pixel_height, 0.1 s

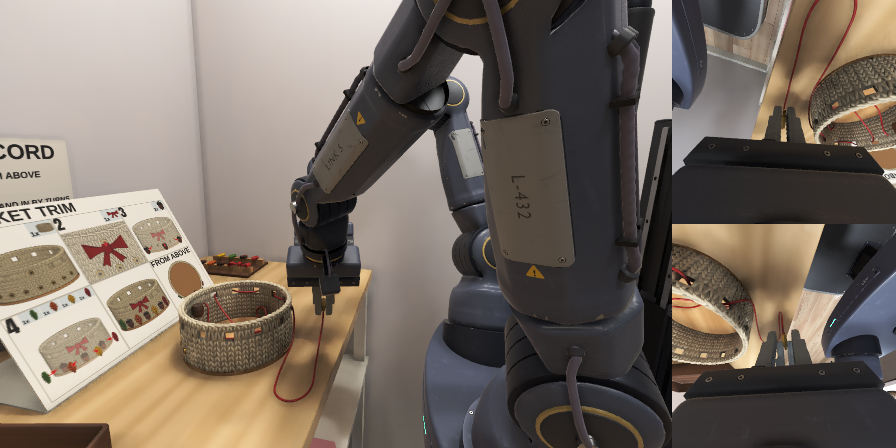R -20 239 588, 2 91 -42, 100 0 3, 21. L -19 255 541, -1 91 42, -100 0 -4, 7. Base. Camera 347, 0 20 98, 100 -1 0

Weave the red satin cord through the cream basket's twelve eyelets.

R323292098 L323305093500500500493 B500500500
